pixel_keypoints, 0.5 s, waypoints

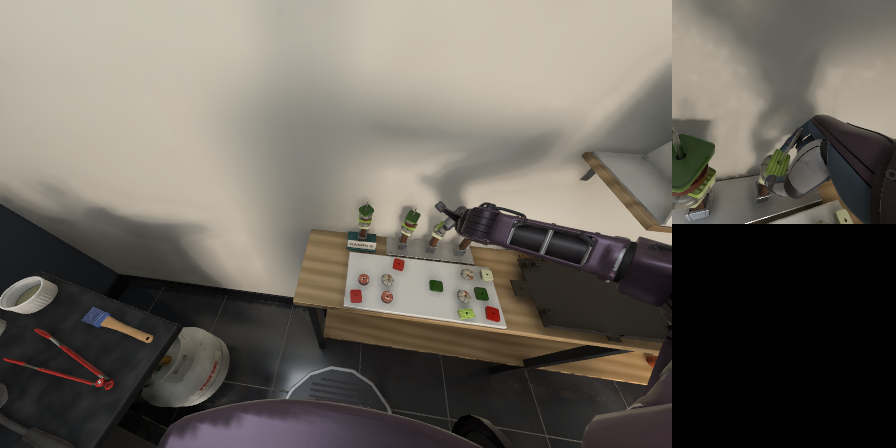R 304 5 644, -23 39 89, 68 -59 43, 21, tips 13 16 104, 13 61 105, 6 38 53, -8 35 47, -18 35 43. Base. Head 8 52. Camera 646, 0 -62 -79

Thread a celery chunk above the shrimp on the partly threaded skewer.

R648478466608515467616498475t500496500i500504500m500499504r500499503l500500502 B500500500
